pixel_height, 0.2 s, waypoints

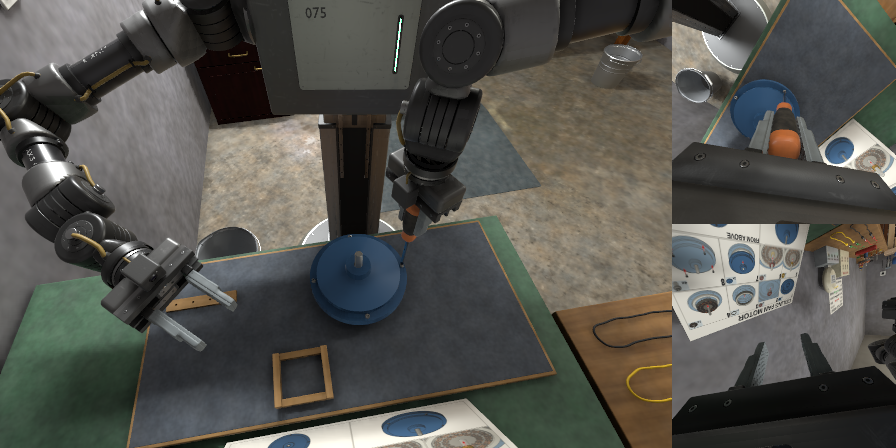R -169 398 143, 86 6 -51, 51 0 86, 46. L 111 453 328, -1 100 1, 55 1 -84, 29. Base. Camera 672, -3 81 58, 100 4 0

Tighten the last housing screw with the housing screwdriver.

R210320274 L412222211500501500471 B500500500
